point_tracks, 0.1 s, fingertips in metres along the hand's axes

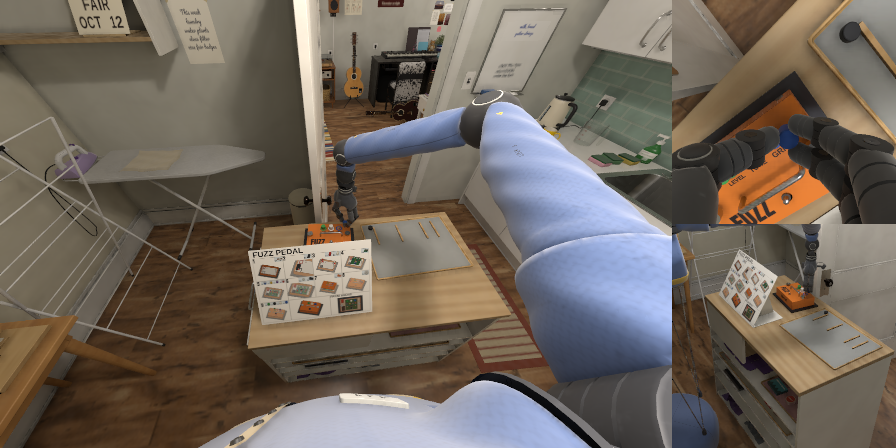R 40 -17 1064, 1 68 73, 77 46 -43, 7, tips 0 -15 175, 15 13 177, -15 15 177. Base. Camera 873, 0 -68 -73
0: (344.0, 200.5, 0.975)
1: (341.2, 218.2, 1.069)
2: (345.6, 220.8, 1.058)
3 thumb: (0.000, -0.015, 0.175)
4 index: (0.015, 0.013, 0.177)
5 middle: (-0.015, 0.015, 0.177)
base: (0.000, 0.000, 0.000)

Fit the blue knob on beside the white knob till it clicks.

0: (338.1, 201.5, 0.975)
1: (336.3, 219.5, 1.067)
2: (339.6, 221.4, 1.059)
3 thumb: (0.000, -0.003, 0.170)
4 index: (0.015, 0.007, 0.175)
5 middle: (-0.015, 0.004, 0.173)
